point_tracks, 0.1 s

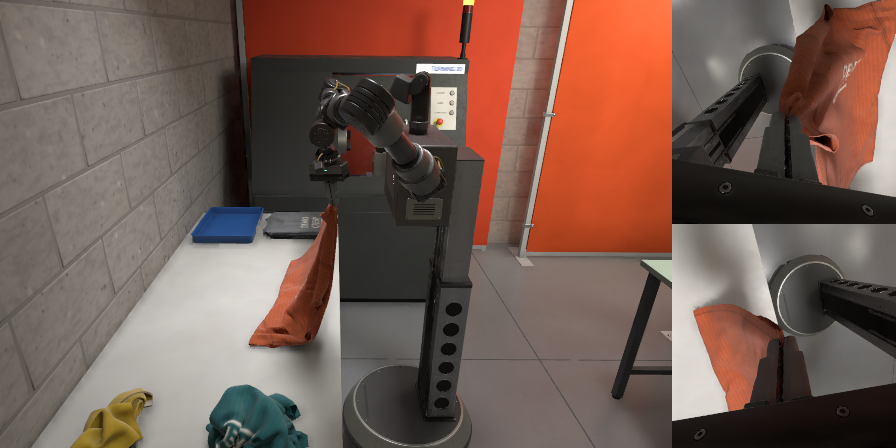R -14 -159 1839, 19 91 38, 98 -18 -7, 2. L -6 -66 1348, 15 91 38, -88 -5 47, 2. Base. Camera 934, 1 -92 -39
0: (325.6, 155.8, 1.794)
1: (328.8, 184.6, 1.840)
2: (334.2, 183.6, 1.838)
10: (326.7, 162.3, 1.302)
11: (329.9, 200.8, 1.353)
12: (336.4, 201.1, 1.342)
base: (0.000, 0.000, 0.000)

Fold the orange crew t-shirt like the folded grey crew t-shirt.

0: (324.8, 156.0, 1.795)
1: (328.0, 184.9, 1.841)
2: (333.7, 183.7, 1.839)
10: (325.6, 162.6, 1.302)
11: (329.2, 201.0, 1.353)
12: (335.2, 201.2, 1.343)
base: (-0.050, 0.000, 0.000)
